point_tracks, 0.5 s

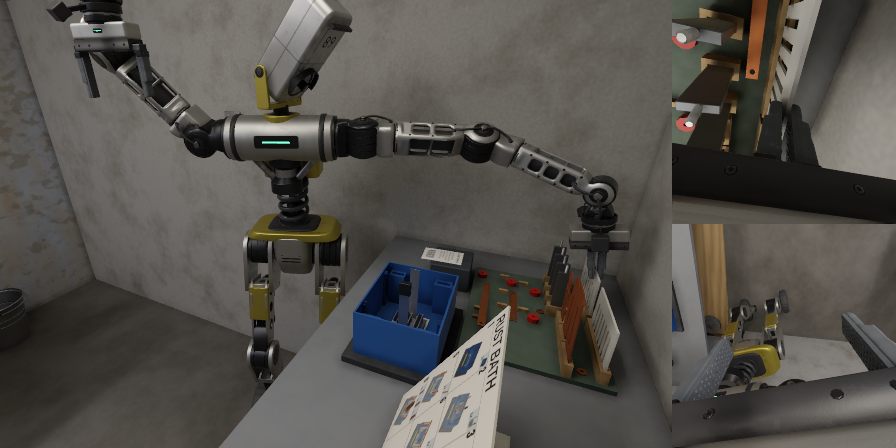R -436 -269 738, 2 92 39, -99 -3 12, 110. L 632 120 890, 17 93 32, 88 -1 -47, 6. Base. Camera 601, -2 -92 -39
0: (103.7, 22.8, 0.691)
1: (149.5, 89.8, 0.731)
2: (90.3, 90.6, 0.746)
10: (597.2, 226.6, 0.852)
11: (601.1, 272.6, 0.884)
12: (588.1, 272.0, 0.896)
base: (0.000, 0.000, 0.000)

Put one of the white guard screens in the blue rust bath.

10: (599.9, 217.2, 0.842)
11: (602.2, 264.0, 0.876)
12: (592.1, 263.6, 0.885)
